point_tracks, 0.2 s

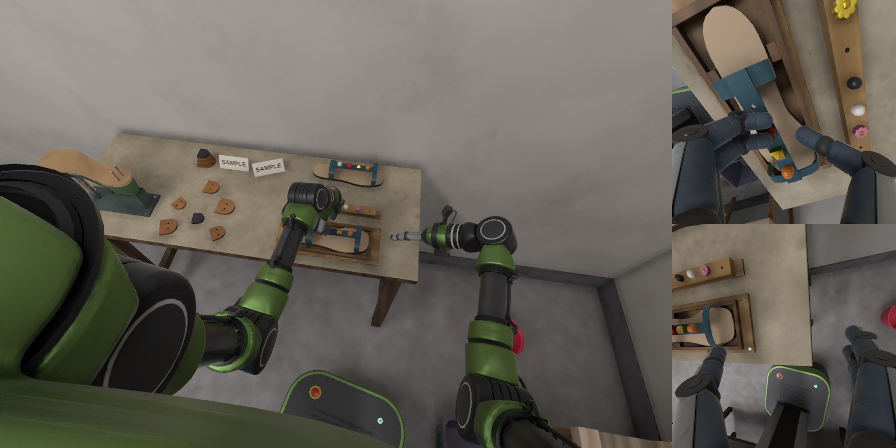R 235 56 911, -21 20 96, 95 26 15, 126, tips 0 -75 146, 12 74 147, -12 74 147. L -20 -1 1000, 3 50 87, 59 -71 39, 22, tips 0 20 129, 12 -19 131, -12 -19 131. Camera 923, 0 -52 -86
0: (441.3, 236.2, 0.796)
1: (394.9, 236.5, 0.899)
2: (442.6, 249.6, 0.922)
3: (0.000, -0.075, 0.146)
4: (0.012, 0.074, 0.147)
5: (-0.012, 0.074, 0.147)
10: (326.4, 200.7, 0.896)
11: (332.4, 217.7, 1.008)
12: (324.2, 227.4, 0.991)
13: (0.000, 0.020, 0.129)
14: (0.012, -0.019, 0.131)
15: (-0.012, -0.019, 0.131)

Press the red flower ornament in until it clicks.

0: (441.3, 235.8, 0.797)
1: (394.9, 236.2, 0.901)
2: (442.6, 249.3, 0.923)
10: (331.4, 192.1, 0.896)
11: (337.1, 209.2, 1.009)
12: (328.4, 219.4, 0.993)
15: (-0.012, -0.023, 0.137)
